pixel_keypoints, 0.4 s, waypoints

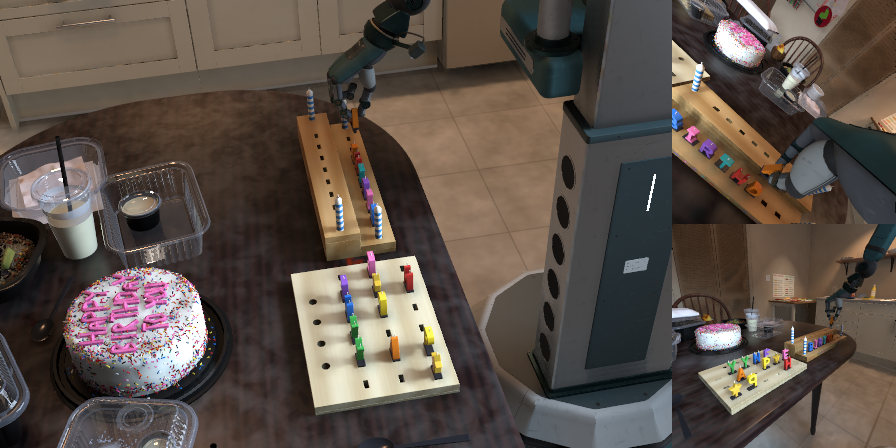R 32 -204 1624, 8 77 64, -98 16 -8, 1, tips 15 35 124, 16 57 125, 6 44 72. Base. Camera 1016, -6 -77 -63

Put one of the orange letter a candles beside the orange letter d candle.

R512243500521330500512331500t500501500i500498500m500500500 B541500500
